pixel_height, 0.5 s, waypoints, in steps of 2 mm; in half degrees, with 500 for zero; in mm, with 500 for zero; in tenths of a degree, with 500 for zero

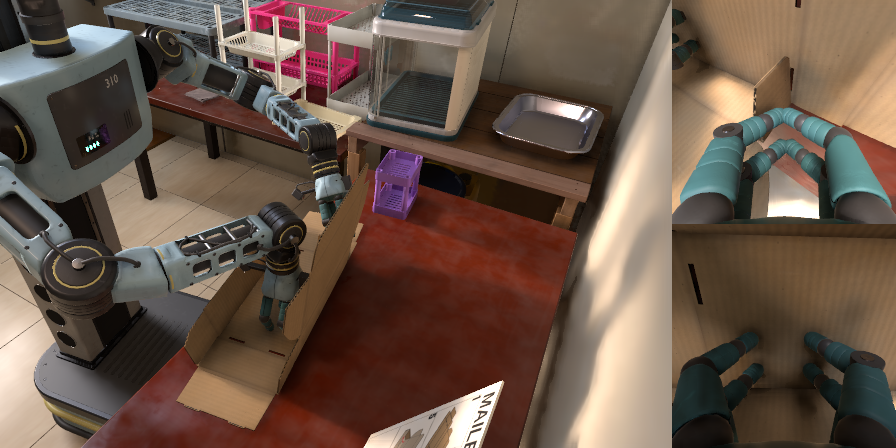R -83 725 643, -1 100 0, 31 1 95, 43, tips 18 -32 130, 19 27 130, -19 28 130, -19 -30 130. L 31 681 847, 28 76 -58, 27 52 81, 0, tips 19 4 129, 19 -5 130, -19 -2 130, -19 7 130. Base. Camera 1352, 1 61 79, 100 -2 0

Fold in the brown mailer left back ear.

R283318308500500501512t500496501i500508502m500508502r500494501 L327253327498471524500t500502500i500501499m500500499r500500499 B500500500
